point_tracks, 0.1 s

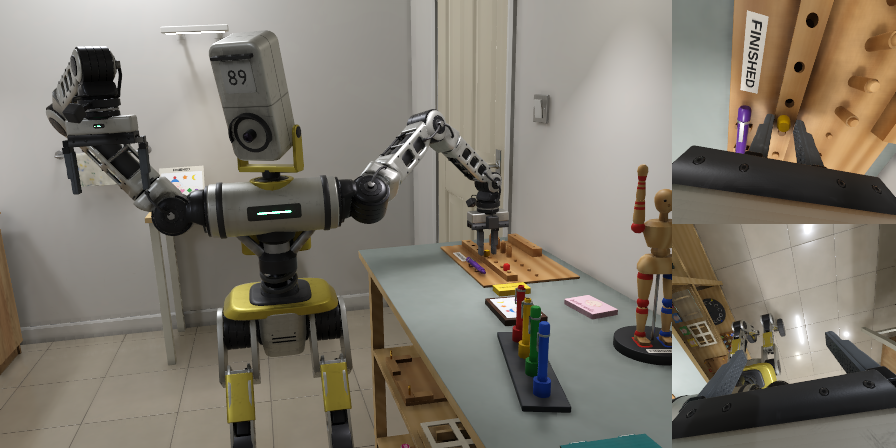R -405 -71 1023, 5 97 24, -99 8 -11, 110. L 454 79 1698, 5 97 24, 99 -8 12, 28. Base. Camera 559, -5 -97 -24
0: (100.6, 116.4, 0.994)
1: (147.6, 181.2, 1.030)
2: (73.1, 186.4, 1.016)
10: (486.9, 210.5, 1.669)
11: (494.1, 248.8, 1.701)
12: (478.7, 250.2, 1.696)
base: (0.000, 0.000, 0.000)

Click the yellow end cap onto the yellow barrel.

0: (100.6, 116.4, 0.994)
1: (147.6, 181.3, 1.030)
2: (73.1, 186.4, 1.016)
10: (486.9, 210.5, 1.669)
11: (489.7, 249.2, 1.700)
12: (483.2, 249.8, 1.697)
